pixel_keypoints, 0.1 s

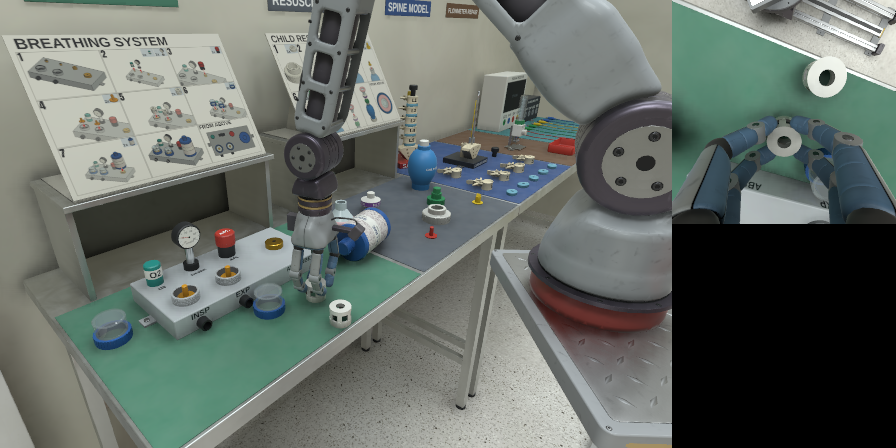R -37 111 787, -1 91 43, -37 39 -84, 13, tips 19 -15 146, 18 15 145, -18 17 146, -18 -17 146. Base. Camera 472, 0 -91 -42

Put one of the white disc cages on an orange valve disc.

R469480487473564481468573495t499508497i500489496m500487496r500512496 B500500500
